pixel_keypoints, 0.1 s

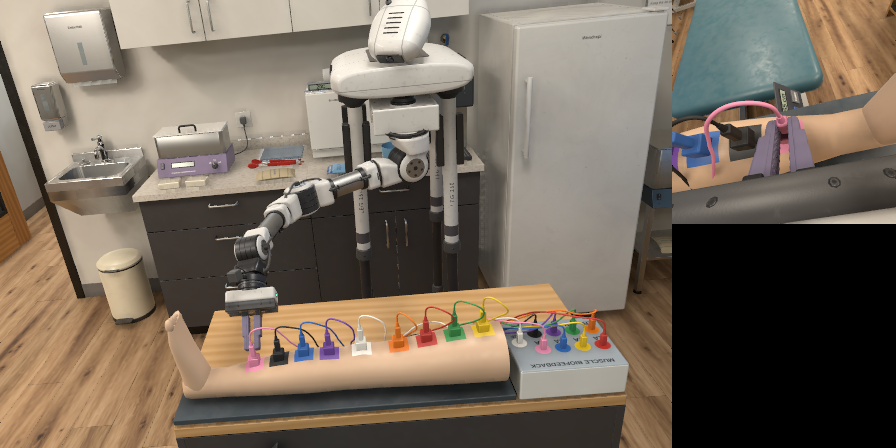R -182 262 1191, 8 90 -43, -99 10 4, 11. Base. Camera 1712, -9 -90 -42

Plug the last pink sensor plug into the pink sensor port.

R415600500426676499406679500 B500500500
